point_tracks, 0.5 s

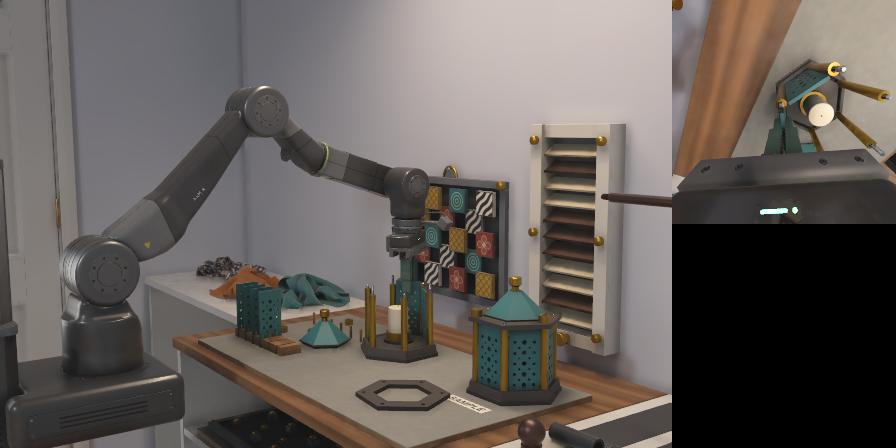R 158 137 1817, 1 99 12, -41 12 -91, 3. Base. Camera 1325, -1 -99 -12
0: (406.8, 231.5, 1.803)
1: (408.8, 284.8, 1.828)
2: (405.3, 286.8, 1.807)
base: (0.000, 0.000, 0.000)

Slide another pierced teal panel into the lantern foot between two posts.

0: (406.9, 235.7, 1.804)
1: (408.6, 289.0, 1.828)
2: (405.6, 290.8, 1.809)
